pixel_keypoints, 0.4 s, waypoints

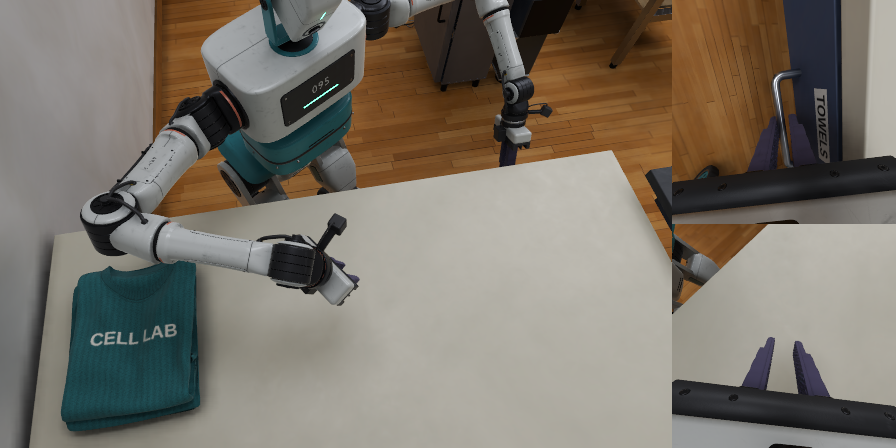R 19 100 939, 33 16 93, 68 65 -35, 30. L 497 -145 1387, 9 78 62, 15 60 -79, 17. Base. Camera 1871, -2 -46 -89

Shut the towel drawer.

R487566500500561500517587500 L673374497669432499666424494 B500500500
